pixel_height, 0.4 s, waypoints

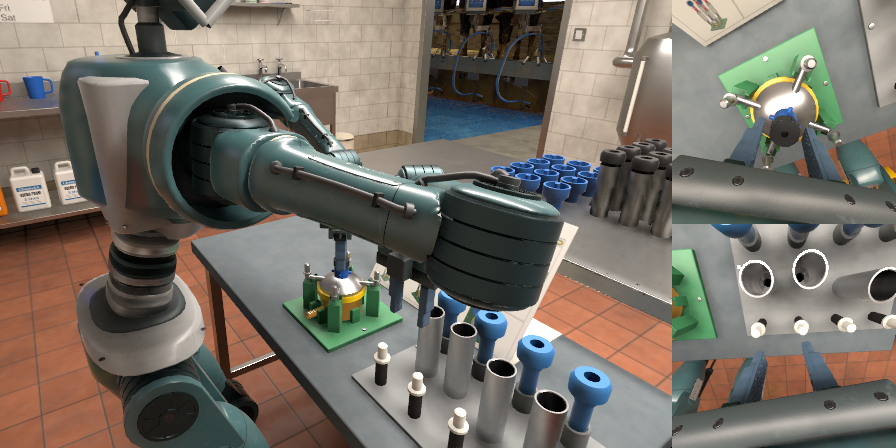R 119 416 606, 0 100 0, 68 0 -73, 44. L 14 465 873, 0 100 0, -6 0 -100, 46. Base. Camera 601, 0 40 92, 100 -1 0

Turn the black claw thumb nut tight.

R409310184 L340258135500397500500
